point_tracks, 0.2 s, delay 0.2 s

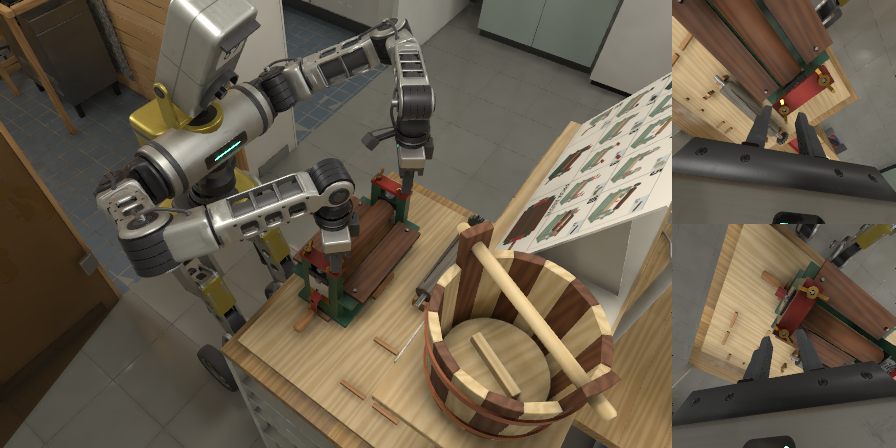R -3 64 963, 2 62 78, -13 -78 62, 34. L 149 -93 1084, 2 62 79, 1 -79 62, 34. Base. Camera 1932, -2 -62 -79
0: (331.9, 216.8, 0.869)
1: (335.4, 268.2, 0.947)
2: (331.7, 245.1, 0.980)
10: (410.0, 137.9, 0.989)
11: (403.7, 170.7, 1.100)
12: (405.6, 189.2, 1.067)
base: (0.000, 0.000, 0.000)

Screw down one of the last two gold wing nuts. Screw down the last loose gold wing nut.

0: (331.8, 224.4, 0.885)
1: (336.1, 274.3, 0.962)
2: (330.8, 251.5, 0.995)
10: (409.0, 145.4, 1.005)
11: (402.9, 177.0, 1.116)
12: (404.8, 195.4, 1.083)
